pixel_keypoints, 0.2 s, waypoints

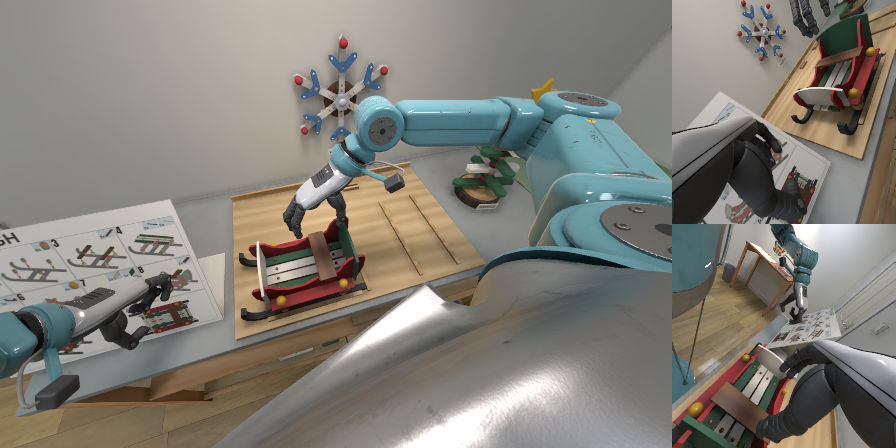R -35 4 464, -1 65 76, -96 20 -19, 72, tips 15 3 124, 24 90 126, 7 90 125. L -328 168 412, 1 62 79, -18 78 -60, 27, tips 16 -18 107, 16 -76 108, 6 -43 74. Base. Head -35 52. Camera 594, 0 -62 -79

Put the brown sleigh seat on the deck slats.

R485401457510472468463486464t500500500i500500500m500501500 L268597500t500500501i499500500m500500500
